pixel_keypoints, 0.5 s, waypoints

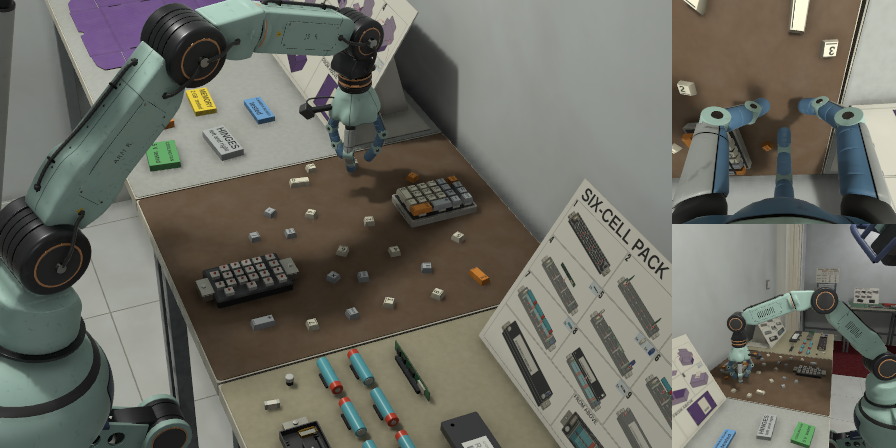R 33 -124 2057, 0 80 60, 20 -59 78, 38, tips 0 -27 147, 23 14 147, -23 14 147. Base. Camera 1199, 1 -80 -61

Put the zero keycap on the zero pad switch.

R466321494462417495471394493t500500500i500499500m500499500 B500500500
